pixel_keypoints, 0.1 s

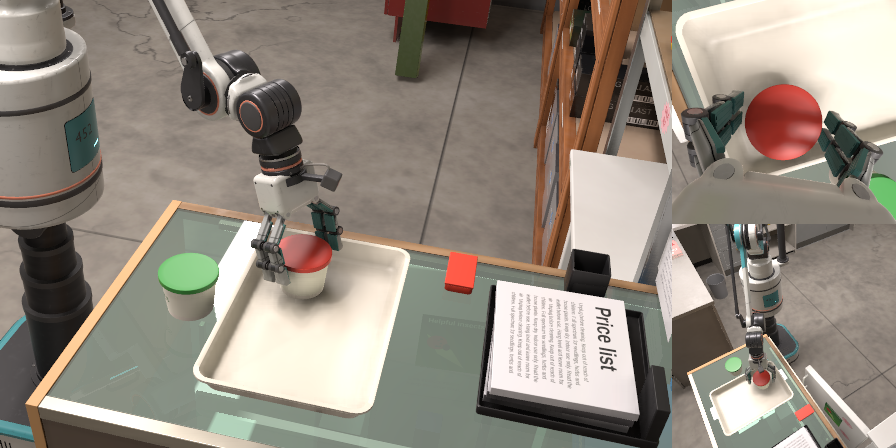R -50 59 1272, 19 90 40, -65 41 -63, 110. Camera 1771, 5 -81 -58

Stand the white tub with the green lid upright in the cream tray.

R450436495495514498435571492
